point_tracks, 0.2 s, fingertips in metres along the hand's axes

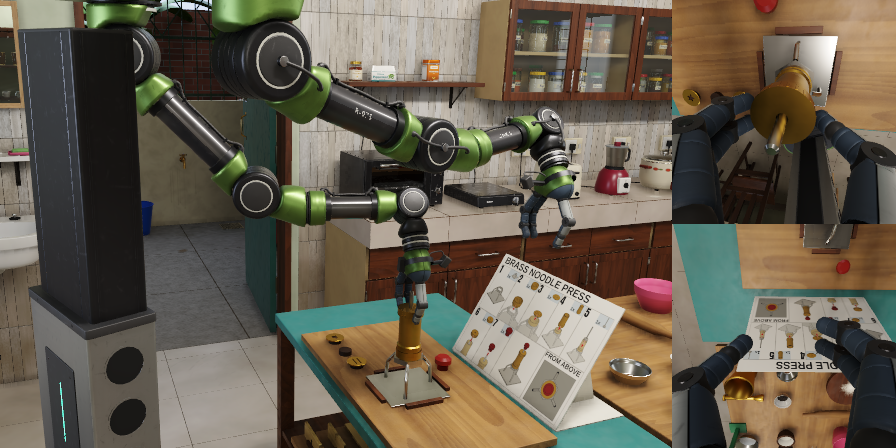R 448 26 1390, -13 97 20, -46 -24 86, 61, tips 0 -40 145, 12 39 146, -12 38 146. L 170 194 1473, -6 92 39, 26 40 -88, 55, tips 0 37 145, 12 -36 147, -12 -35 147. Base. Camera 774, 2 -97 -25
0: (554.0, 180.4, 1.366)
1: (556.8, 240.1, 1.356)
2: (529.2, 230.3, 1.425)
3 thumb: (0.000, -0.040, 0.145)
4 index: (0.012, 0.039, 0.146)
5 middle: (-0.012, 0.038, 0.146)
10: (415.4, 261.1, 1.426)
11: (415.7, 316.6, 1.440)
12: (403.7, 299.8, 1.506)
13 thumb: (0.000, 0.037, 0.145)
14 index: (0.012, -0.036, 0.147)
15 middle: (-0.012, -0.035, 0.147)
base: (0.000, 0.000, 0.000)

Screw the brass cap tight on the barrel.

0: (553.9, 180.3, 1.366)
1: (556.9, 240.1, 1.356)
2: (529.0, 230.2, 1.426)
3 thumb: (0.000, -0.041, 0.145)
10: (413.5, 261.1, 1.426)
11: (411.4, 315.0, 1.446)
12: (407.4, 301.3, 1.501)
13 thumb: (0.000, 0.034, 0.145)
14 index: (0.012, -0.034, 0.146)
15 middle: (-0.012, -0.031, 0.147)
